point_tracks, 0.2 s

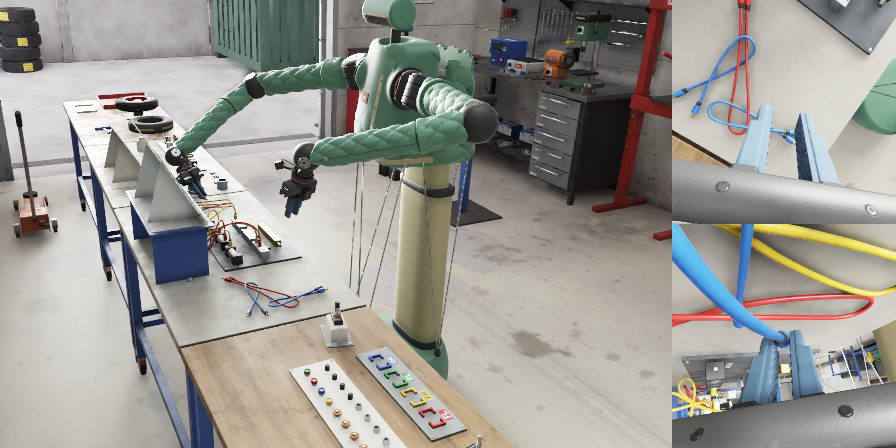R -570 -123 2848, 58 81 -8, 54 -31 78, 12. L -139 -38 2099, -26 78 57, 68 -27 68, 22. Base. Camera 1866, 2 -92 -38
0: (185.8, 171.6, 2.858)
1: (198.9, 195.3, 2.836)
2: (204.1, 193.2, 2.861)
10: (299.6, 179.9, 2.031)
11: (295.5, 209.4, 2.114)
12: (285.9, 212.7, 2.085)
base: (0.000, 0.000, 0.000)

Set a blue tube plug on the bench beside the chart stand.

0: (183.9, 170.1, 2.871)
1: (197.8, 193.3, 2.853)
2: (201.2, 192.0, 2.869)
10: (299.7, 179.9, 2.031)
11: (295.6, 209.3, 2.114)
12: (286.0, 212.7, 2.085)
